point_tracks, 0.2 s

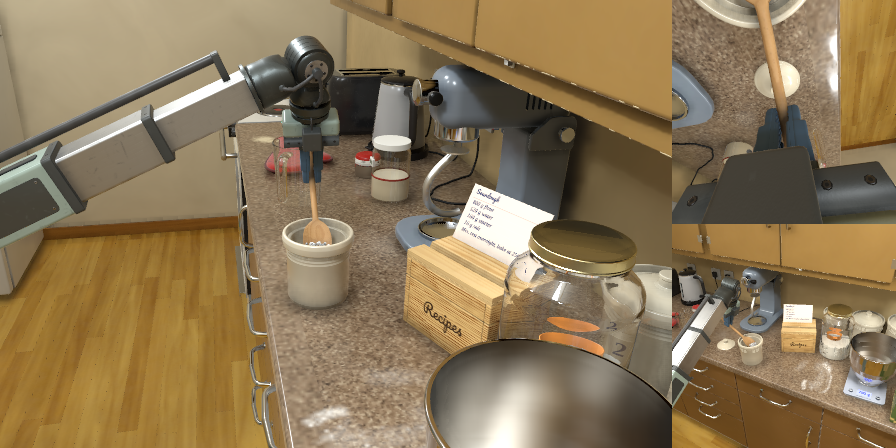R -44 -92 1108, -1 76 65, -100 6 -8, 10. Camera 552, 1 -91 -41
0: (309.4, 115.1, 1.030)
1: (319.0, 172.1, 1.110)
2: (302.3, 173.0, 1.107)

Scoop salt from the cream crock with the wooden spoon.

0: (309.0, 112.4, 1.037)
1: (315.8, 170.1, 1.114)
2: (304.9, 170.7, 1.112)
